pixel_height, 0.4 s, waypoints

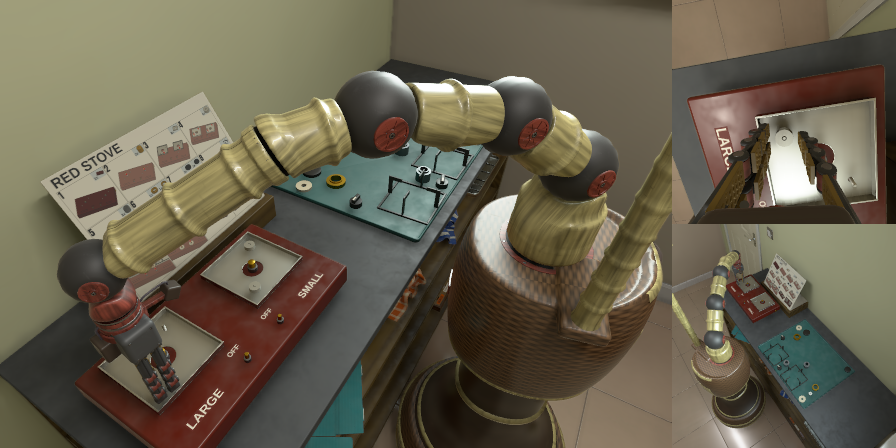R -319 708 392, 0 100 0, -78 0 63, 37. Base. Camera 816, -1 67 74, 100 2 0

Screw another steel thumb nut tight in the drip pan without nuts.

R156378107500392501500 B500500500
